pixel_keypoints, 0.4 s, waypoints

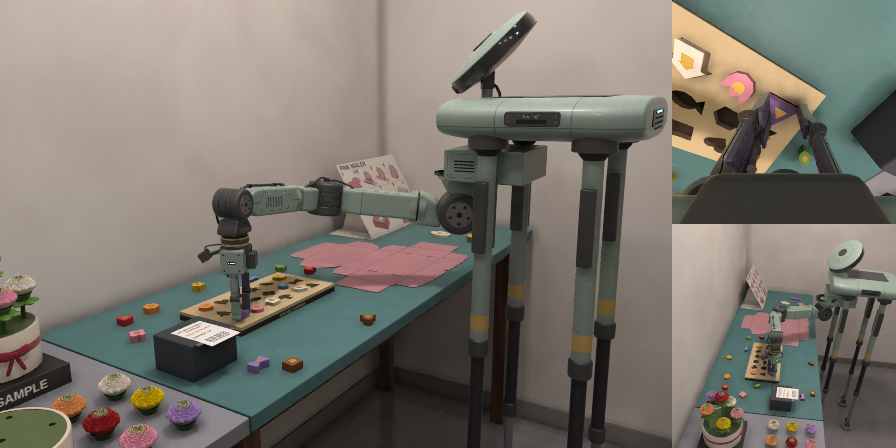R -224 194 1390, 2 98 22, -7 22 -97, 34. Base. Camera 1331, -2 -98 -22

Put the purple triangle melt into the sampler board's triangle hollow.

R400548499405616497401628502 B500500500
